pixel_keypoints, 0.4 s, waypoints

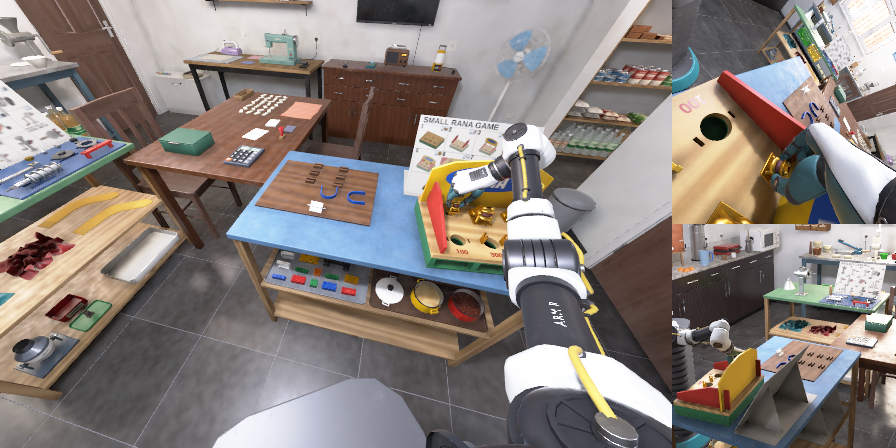R 378 -63 710, 3 51 86, -100 -3 5, 9, tips 16 30 124, 16 63 125, 6 45 62, -10 43 56, -22 42 51. Base. Head -17 41. Camera 1375, 2 -69 -72

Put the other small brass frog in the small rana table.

R637436490620470500614470500t501516495i502484495m500500500r500500500l500500500 B500500500
